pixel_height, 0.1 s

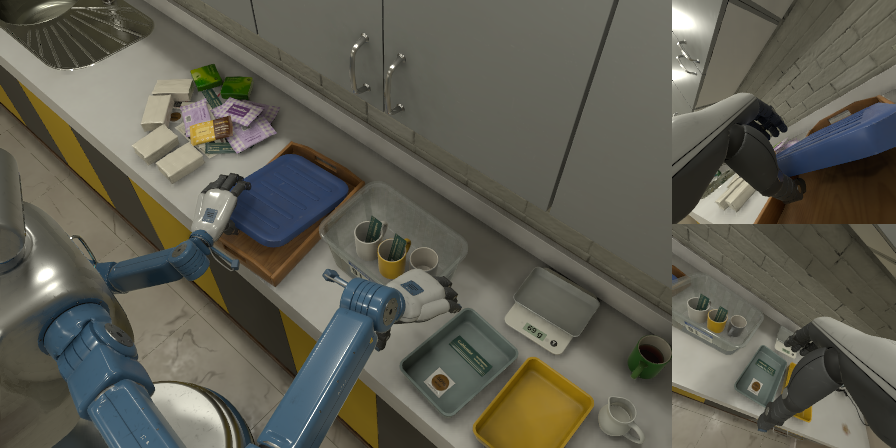R 68 1236 644, 0 100 0, 74 0 67, 136, tips 21 -15 175, 30 148 177, 6 149 178, -18 150 173, -40 147 146. L -376 1490 1163, 22 70 68, -22 72 -66, 98, tips 22 -1 174, 30 -119 178, 6 -121 177, -18 -121 173, -38 -122 155. Camera 1612, -5 81 59, 100 7 0

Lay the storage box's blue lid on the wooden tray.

R407317376500500500500 L240205111488499502516t500508500i500490500m500490500r500490500l499488497
